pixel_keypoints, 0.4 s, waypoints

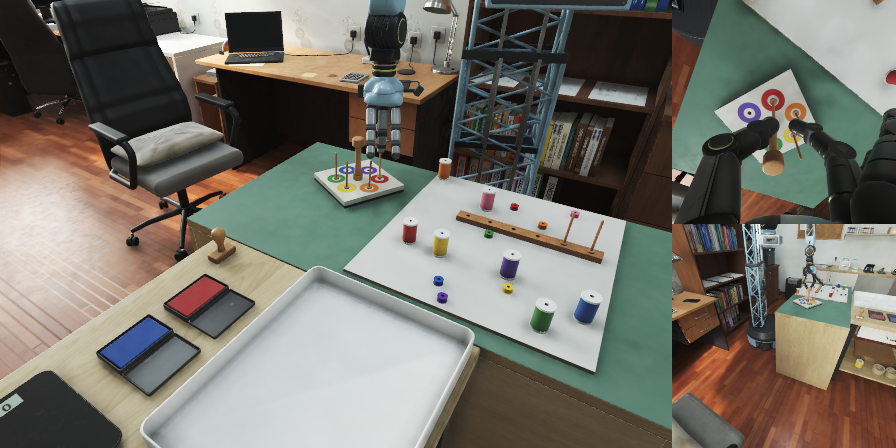R 121 -219 1167, 1 88 48, -5 48 -88, 12, tips 0 -19 176, 30 125 157, 0 17 178, -30 125 157. Base. Camera 1390, -2 -83 -56

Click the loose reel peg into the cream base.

R546314500543380497544384503t500500500i500499500m500500500r500500500 B500500500
